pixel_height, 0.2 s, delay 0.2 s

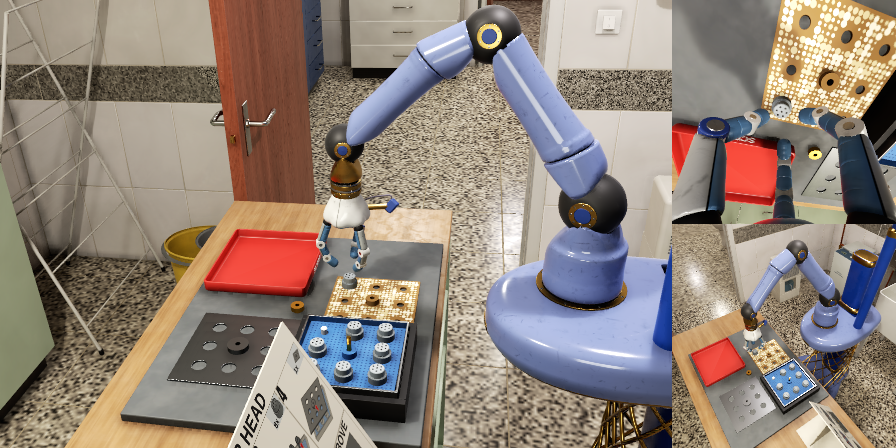R -10 752 1231, -1 100 -1, -44 -1 -90, 40, tips 0 -27 146, 24 14 147, -24 14 147. Base. Camera 841, -2 48 88, 100 5 0

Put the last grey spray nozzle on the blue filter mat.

R348266069501500500501t500501500i500500500m500500500 B500500500
